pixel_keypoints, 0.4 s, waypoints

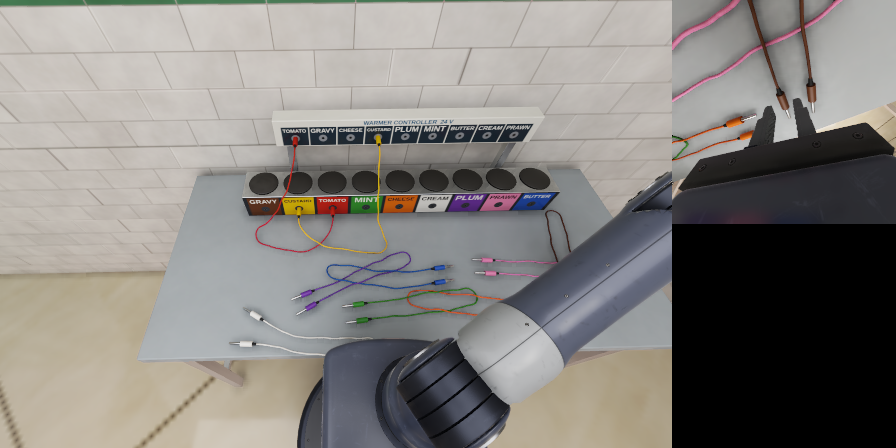R 622 182 785, -5 74 67, 98 16 -11, 28. Base. Head 0 55. Camera 1572, 0 -57 -82

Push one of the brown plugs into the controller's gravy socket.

R756567534718607531738612531 B500500500
